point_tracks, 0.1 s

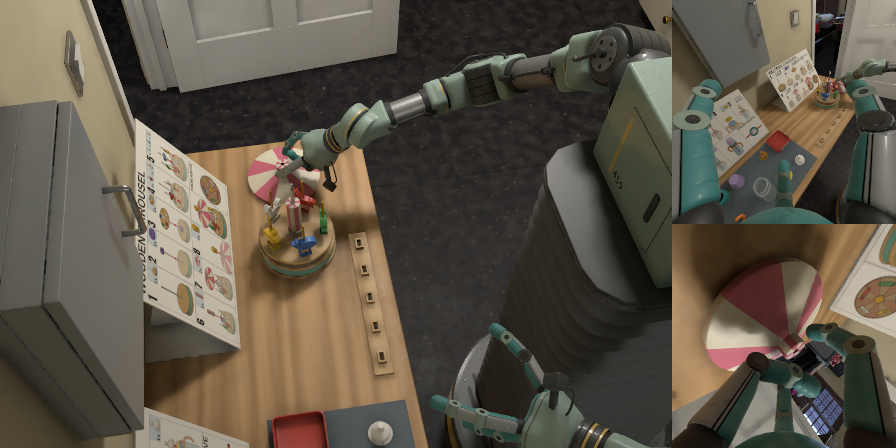R -106 -132 1746, -66 31 69, -73 -50 -47, 53, tips 0 29 102, 32 18 147, -32 19 147. L 180 216 1006, -77 -33 54, 48 -86 17, 142, tips 0 82 147, 71 -41 147, -71 -41 147. Base. Camera 1406, -2 -57 -82
0: (322.9, 146.1, 1.663)
1: (301.1, 174.2, 1.763)
2: (277.3, 157.2, 1.729)
3: (0.000, 0.029, 0.102)
4: (0.032, 0.018, 0.147)
5: (-0.032, 0.019, 0.147)
10: (553.9, 428.0, 0.941)
11: (497.0, 331.5, 1.020)
12: (442.2, 440.8, 0.993)
13: (0.000, 0.082, 0.147)
14: (0.071, -0.041, 0.147)
15: (-0.071, -0.041, 0.147)
base: (0.000, 0.000, 0.000)

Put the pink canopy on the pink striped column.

0: (321.8, 146.7, 1.665)
1: (300.0, 174.7, 1.765)
2: (276.3, 157.7, 1.731)
10: (554.0, 427.9, 0.941)
11: (497.1, 331.3, 1.020)
12: (442.3, 440.6, 0.993)
